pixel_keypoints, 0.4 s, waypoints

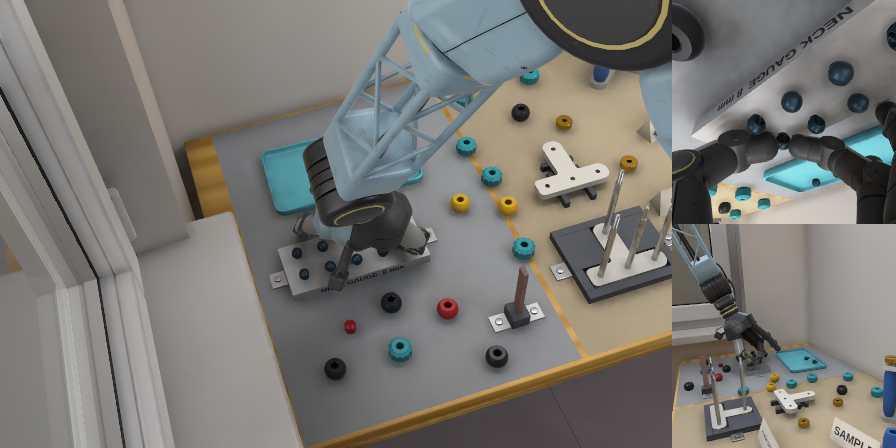R 50 10 1150, 13 20 97, -92 -34 20, 8, tips 0 -17 158, 30 94 176, 0 14 161, -30 95 176. Base. Camera 1715, -8 -62 -78

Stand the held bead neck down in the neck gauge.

R527480501548517500524503501t500497500i500507497m500503500r500506497 B500500500
